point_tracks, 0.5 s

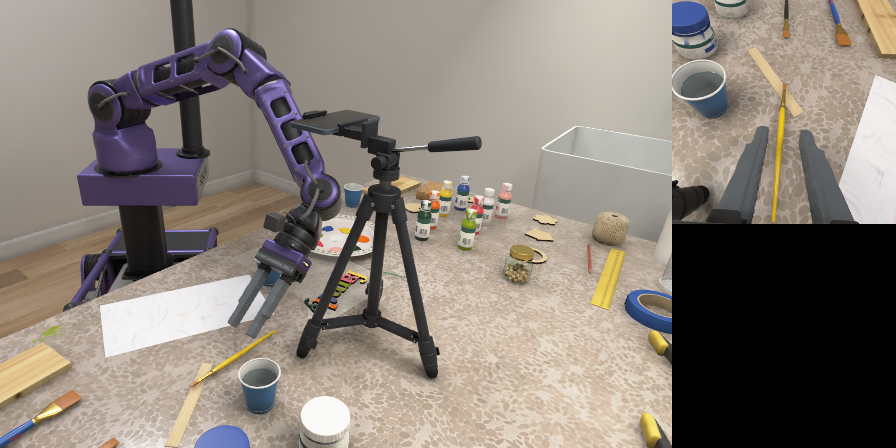R -143 158 720, -49 83 -26, -79 -30 53, 30. Camera 506, 5 -91 -42
0: (283.4, 258.1, 0.751)
1: (255.0, 330.0, 0.707)
2: (233.1, 316.7, 0.733)

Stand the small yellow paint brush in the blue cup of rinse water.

0: (280.5, 271.2, 0.753)
1: (251.8, 343.6, 0.707)
2: (230.0, 329.9, 0.734)
